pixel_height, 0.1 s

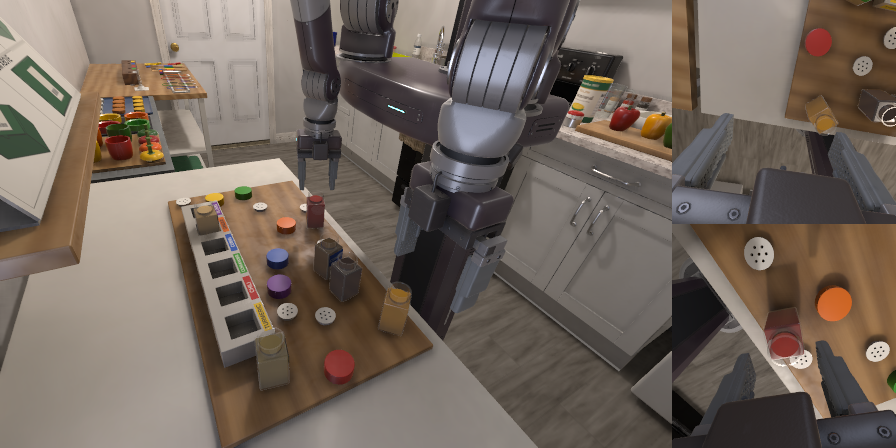R -19 365 696, 0 100 -1, -99 0 -15, 60. L 136 261 294, 0 100 0, -47 0 88, 94. Base. Camera 495, 4 57 82, 100 -7 0

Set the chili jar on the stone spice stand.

R315189113500500500500 L432269235 B500500500
